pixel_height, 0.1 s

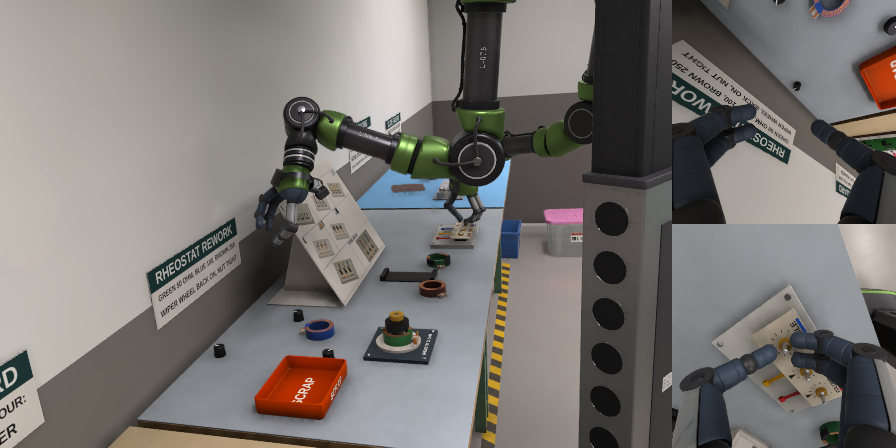R 339 536 1771, 0 100 1, 70 1 -71, 12, tips 0 -15 129, 12 14 131, -12 14 131. L -163 343 1158, -50 87 1, 38 23 -90, 56, tips 0 37 134, 12 -36 136, -12 -36 136. Base. Camera 572, -2 28 96, 100 9 0

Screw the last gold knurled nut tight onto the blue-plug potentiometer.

R463222035499464499500t500500500i500500500m500500500 L269234230500500500499t500499500i500500500m500500500 B500500500
